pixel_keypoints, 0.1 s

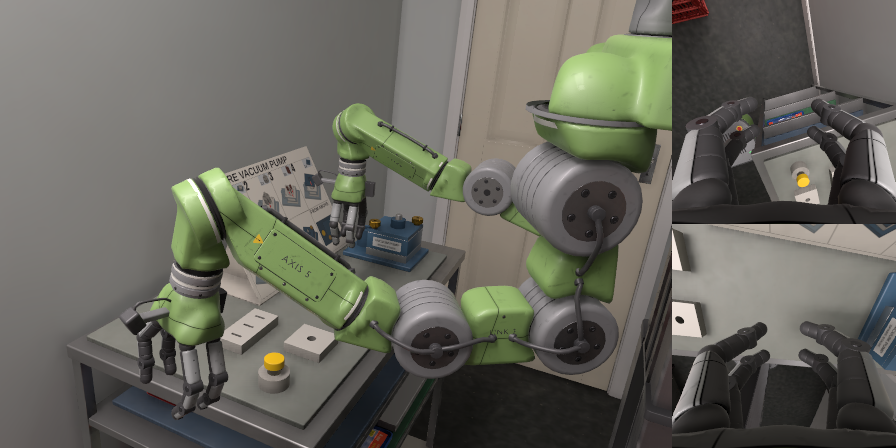R 27 28 1267, -5 93 37, 32 -33 89, 36, tips 19 -26 147, 18 26 147, -18 26 147, -18 -26 147. L -208 210 725, -26 91 34, -71 -41 57, 59, tips 18 38 147, 18 -38 147, -18 -38 147, -18 38 147. Base. Camera 644, 5 -93 -36

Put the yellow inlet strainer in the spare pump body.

R503457452498542454501529452t500500500i500500500m500500500r500500500 L355622499322714501358769498t500500500i500500500m500500500r500500500
